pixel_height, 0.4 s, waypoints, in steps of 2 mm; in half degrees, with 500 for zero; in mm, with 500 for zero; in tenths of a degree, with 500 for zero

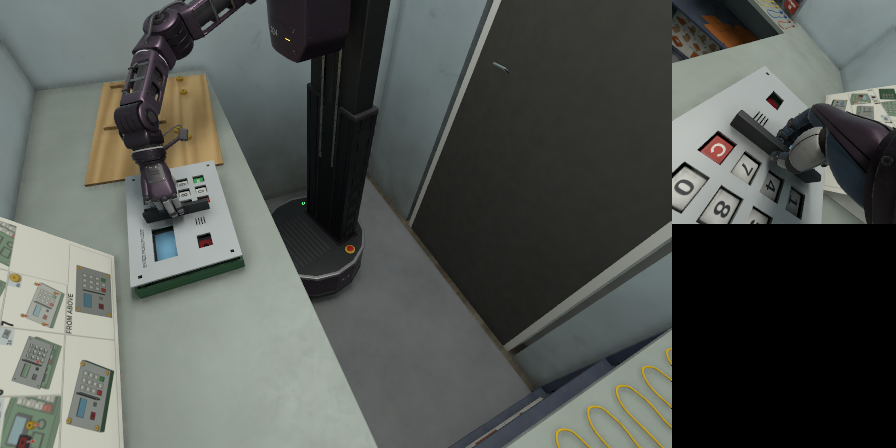R -328 578 504, 1 100 0, 41 -1 -91, 5, tips 13 29 104, 20 47 105, 6 47 105, -8 34 49, -18 33 44. Base. Camera 1501, 5 77 64, 100 -7 0

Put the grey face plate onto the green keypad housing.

R176209460500499501495t502513496i499493498m499494497r500500500l500500500 B500500500
